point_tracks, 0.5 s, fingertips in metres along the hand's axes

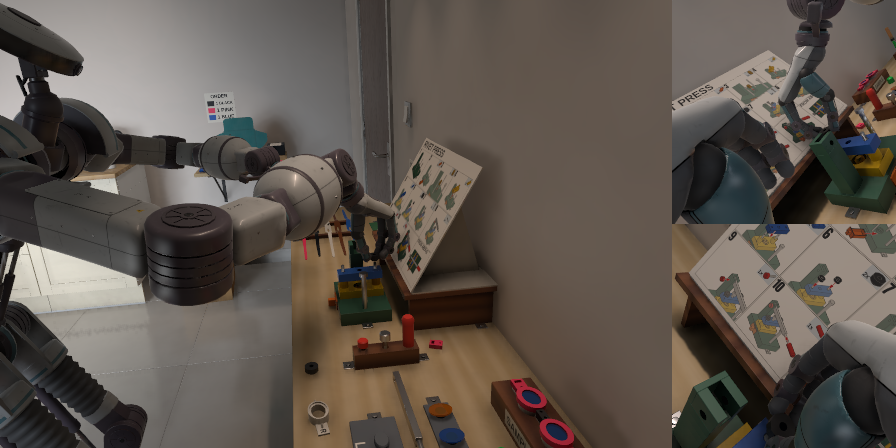R 93 69 1183, 6 95 32, 86 -21 47, 18, tips 22 38 153, 34 78 155, 9 77 153. L -61 -25 1369, 45 90 -2, -66 34 67, 54, tips 22 -21 153, 34 -95 155, 9 -95 154. Base. Camera 580, -6 -95 -31
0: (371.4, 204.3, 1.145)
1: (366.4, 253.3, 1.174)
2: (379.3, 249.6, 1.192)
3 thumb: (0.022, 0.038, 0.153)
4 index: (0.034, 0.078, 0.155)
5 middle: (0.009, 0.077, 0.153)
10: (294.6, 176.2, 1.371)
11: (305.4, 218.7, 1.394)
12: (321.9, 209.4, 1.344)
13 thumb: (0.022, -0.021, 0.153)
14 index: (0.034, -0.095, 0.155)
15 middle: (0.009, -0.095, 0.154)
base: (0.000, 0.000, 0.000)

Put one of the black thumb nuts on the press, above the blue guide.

0: (371.9, 206.9, 1.147)
1: (369.5, 255.1, 1.179)
2: (377.5, 252.7, 1.190)
3 thumb: (0.024, 0.047, 0.151)
4 index: (0.032, 0.071, 0.153)
5 middle: (0.009, 0.075, 0.153)
10: (294.7, 176.4, 1.372)
11: (305.5, 218.9, 1.394)
12: (321.9, 209.6, 1.345)
14 index: (0.034, -0.096, 0.155)
